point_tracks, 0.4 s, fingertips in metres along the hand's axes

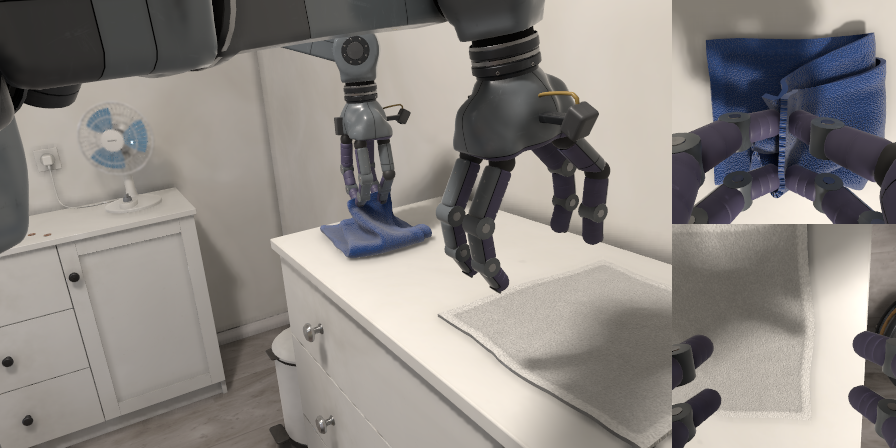R 198 22 555, 25 90 37, -89 36 -28, 99, tips 22 -59 176, 22 59 176, -22 59 176, -22 -59 176. L 62 -53 1030, 10 94 32, 32 27 -91, 1, tips 22 11 174, 22 -10 174, -22 -9 173, -22 9 173. Camera 1313, -10 -94 -31
0: (514.1, 131.7, 0.511)
1: (573.9, 223.0, 0.572)
2: (482.0, 267.0, 0.538)
3 thumb: (0.022, -0.059, 0.176)
4 index: (0.022, 0.059, 0.176)
5 middle: (-0.022, 0.059, 0.176)
6 ring: (-0.022, -0.059, 0.176)
10: (362.8, 131.9, 0.992)
11: (370.1, 196.4, 1.020)
12: (365.9, 193.9, 1.039)
13 thumb: (0.022, 0.011, 0.174)
14 index: (0.022, -0.010, 0.174)
15 middle: (-0.022, -0.009, 0.173)
16 ring: (-0.022, 0.009, 0.173)

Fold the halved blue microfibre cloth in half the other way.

0: (514.5, 132.2, 0.511)
1: (574.3, 223.3, 0.573)
2: (482.1, 267.4, 0.539)
6 ring: (-0.022, -0.060, 0.176)
10: (368.8, 135.2, 1.022)
11: (375.7, 197.6, 1.051)
12: (372.1, 195.3, 1.069)
13 thumb: (0.022, -0.010, 0.163)
14 index: (0.022, 0.021, 0.157)
15 middle: (-0.022, 0.019, 0.157)
16 ring: (-0.022, -0.020, 0.157)
